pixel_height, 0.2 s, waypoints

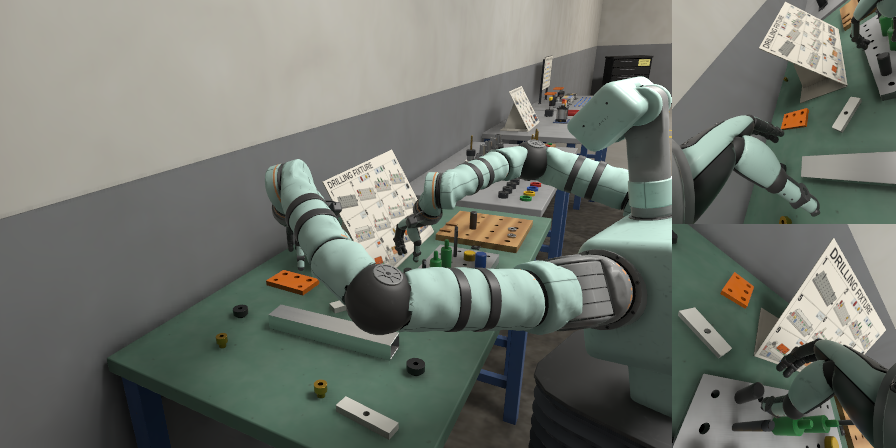R 154 470 1058, 2 100 1, -48 0 88, 38, tips 13 14 104, 20 64 105, 6 65 105. L -93 396 901, 0 100 0, 19 0 -98, 81, tips 13 10 103, 18 -89 104, 3 -90 105. Base. Camera 589, -1 34 94, 100 4 0

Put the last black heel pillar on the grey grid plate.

R414235152500503500507t500497500i500504500m500503500 L297255194500500500500 B500500500
